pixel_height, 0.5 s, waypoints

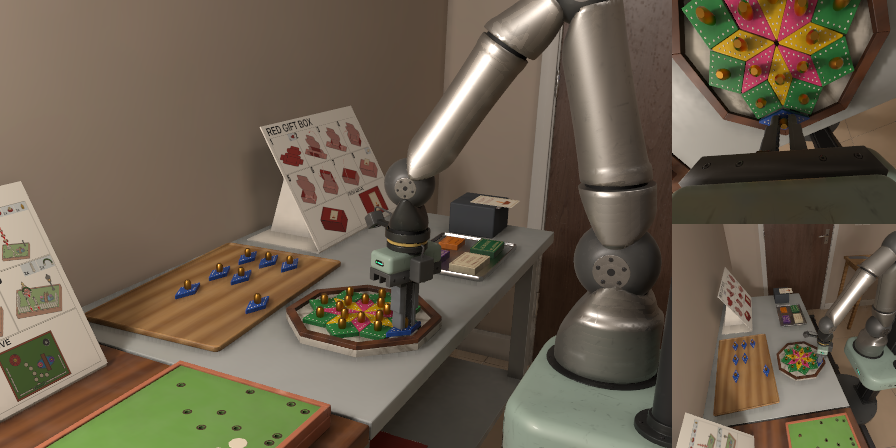R 115 484 1115, 0 100 1, 78 0 62, 12. Camera 526, 0 28 96, 100 -1 0

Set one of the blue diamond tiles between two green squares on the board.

R403322034500501500488
